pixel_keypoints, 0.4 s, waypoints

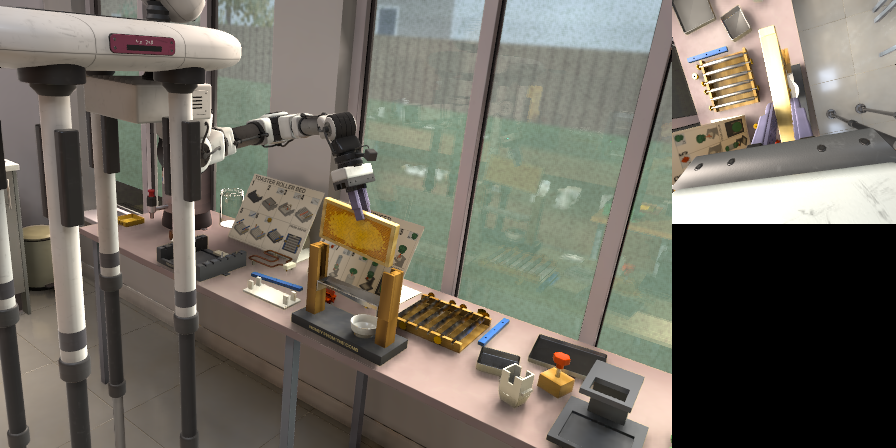R 67 -24 1350, 25 97 3, -63 19 -76, 20. Base. Camera 733, 8 -95 -31

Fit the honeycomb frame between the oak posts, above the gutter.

R514421500530489498522492502
